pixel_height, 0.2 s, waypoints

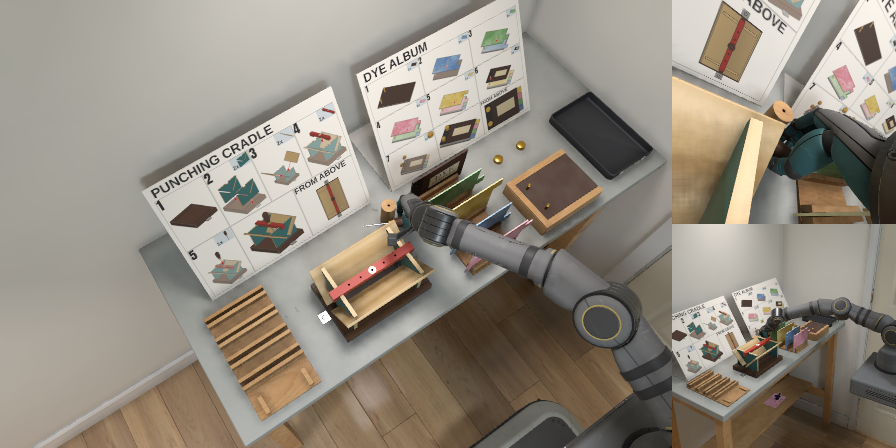R 114 1123 551, -9 100 -1, -13 0 99, 19, tips 13 24 104, 18 56 105, 3 56 105. Base. Camera 1155, -3 90 44, 100 3 0

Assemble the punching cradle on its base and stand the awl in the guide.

R405207094500501500485t501513496i499493497m500496498
